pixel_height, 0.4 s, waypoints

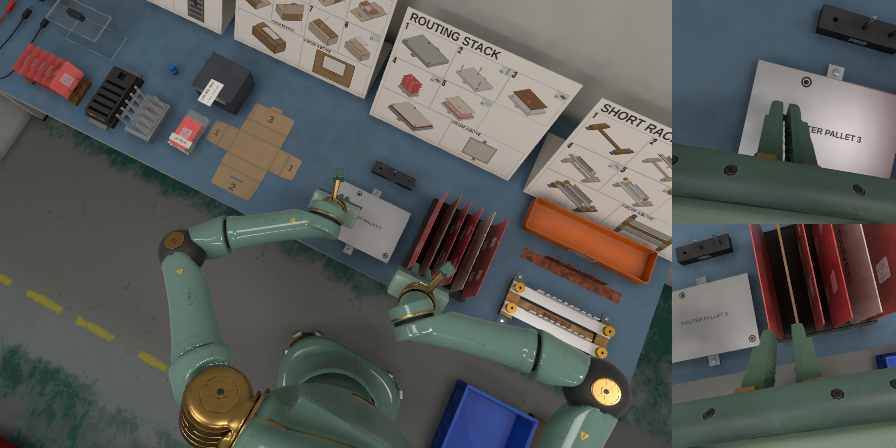R 190 930 85, 25 84 48, 89 0 -45, 17. L 22 1025 273, 20 88 44, 90 1 -43, 5. Base. Camera 1101, 0 98 20, 100 0 0

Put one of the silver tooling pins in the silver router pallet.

R420271171 L323219061499500500495 B500500500
